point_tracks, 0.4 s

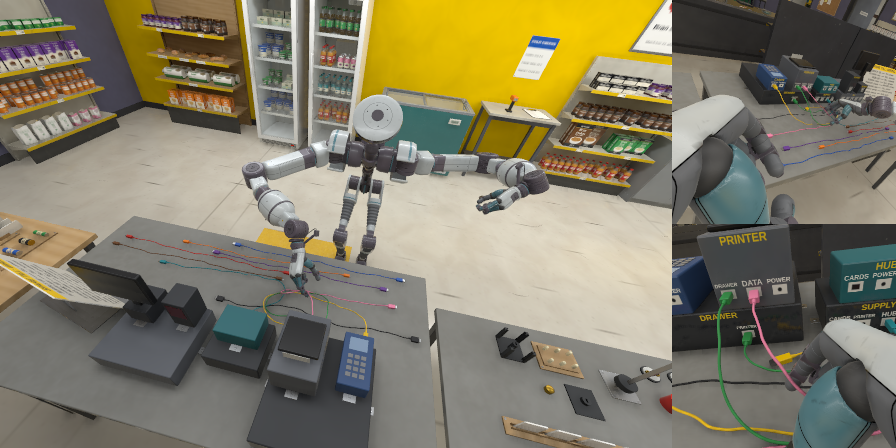R -105 264 1111, 47 81 36, -45 57 -69, 49, tips 21 10 153, 22 105 155, 8 55 93. L 641 -86 1175, -73 20 65, 45 -58 68, 10, tips 24 -36 133, 26 -80 135, 9 -55 93. Base. Camera 1013, 9 -74 -67
0: (296.1, 263.4, 1.068)
1: (314.7, 278.5, 1.135)
2: (306.4, 290.3, 1.087)
3: (0.021, 0.010, 0.153)
4: (0.022, 0.105, 0.155)
5: (0.008, 0.055, 0.093)
10: (506.3, 197.1, 1.097)
11: (475.9, 202.4, 1.186)
12: (475.4, 205.9, 1.165)
13: (0.024, -0.036, 0.133)
14: (0.026, -0.080, 0.135)
15: (0.009, -0.055, 0.093)
base: (0.000, 0.000, 0.000)

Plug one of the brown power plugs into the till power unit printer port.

0: (293.4, 259.9, 1.046)
1: (313.4, 275.0, 1.112)
2: (305.3, 287.1, 1.064)
15: (0.009, -0.055, 0.092)
